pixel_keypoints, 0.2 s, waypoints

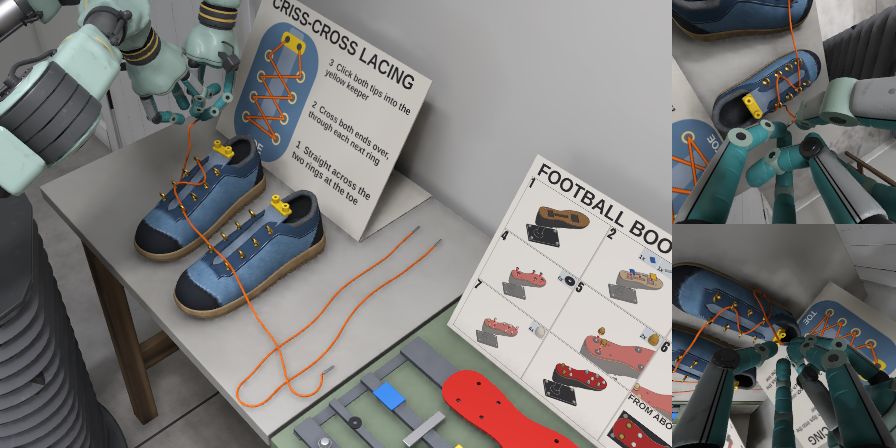R -245 -187 1330, 25 46 85, 60 -76 23, 13, tips 0 -17 146, 12 7 147, -12 6 147. L -225 -186 1362, -23 88 41, -53 24 -81, 10, tips 0 -28 100, 5 -2 144, -5 -3 144. Base. Camera 1000, 0 -72 -70

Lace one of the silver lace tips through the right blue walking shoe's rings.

R322270510348348509358328509i500500500m500500500 L377228500357335497373330503t500500500i480500488m518505488 B500500500
